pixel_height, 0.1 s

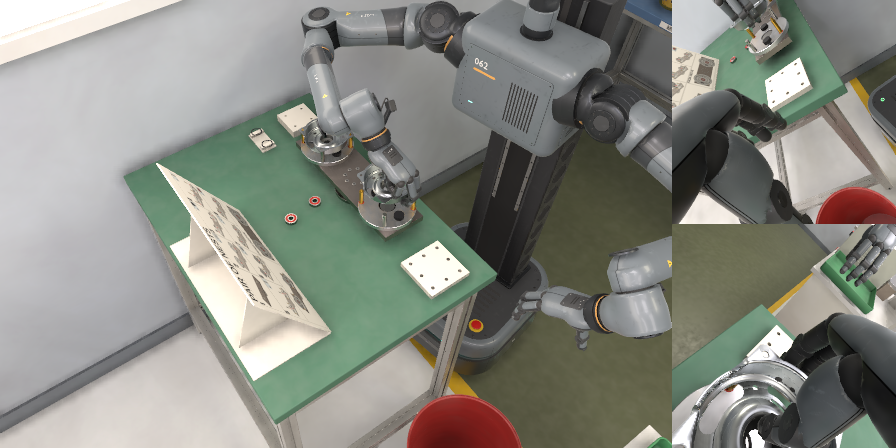R 120 991 880, 1 100 0, 70 -1 -72, 33, tips 18 20 124, 26 70 125, 6 70 125, -14 42 57. L 387 983 533, 0 100 0, 70 0 -71, 96, tips 17 13 122, 29 -106 123, 6 -107 125, -18 -107 121. Base. Camera 1124, -2 78 62, 100 3 0

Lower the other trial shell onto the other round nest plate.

R400192132500500500485t503528492i499487496m500487496r500499501 L553323142 B500500500
